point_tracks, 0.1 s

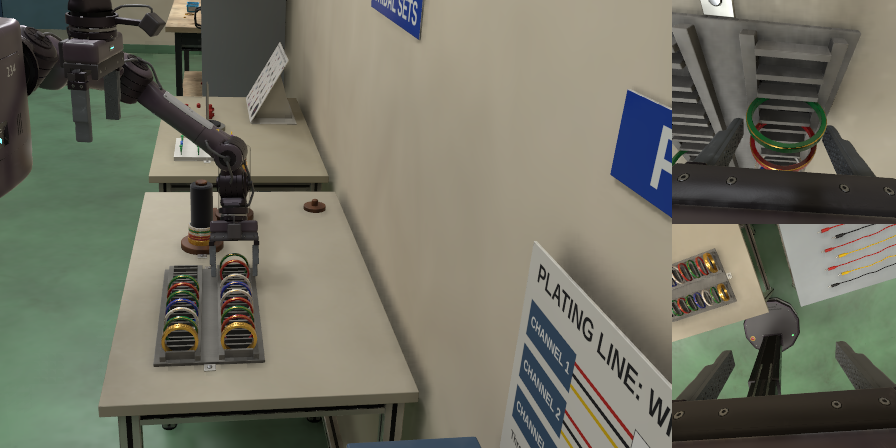R -340 -147 1103, -5 92 39, -6 38 -92, 110. L -241 112 1824, 1 100 -2, 99 -1 15, 86. Base. Camera 858, 5 -92 -39
0: (92.6, 35.8, 1.057)
1: (113.2, 109.4, 1.163)
2: (81.8, 133.1, 1.044)
10: (233.1, 219.8, 1.826)
11: (256.0, 269.9, 1.832)
12: (211.0, 270.8, 1.816)
base: (0.000, 0.000, 0.000)

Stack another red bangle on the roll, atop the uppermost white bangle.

0: (92.7, 36.0, 1.057)
1: (113.2, 109.5, 1.163)
2: (81.9, 133.3, 1.043)
10: (233.2, 219.8, 1.826)
11: (251.0, 270.0, 1.830)
12: (216.3, 270.6, 1.817)
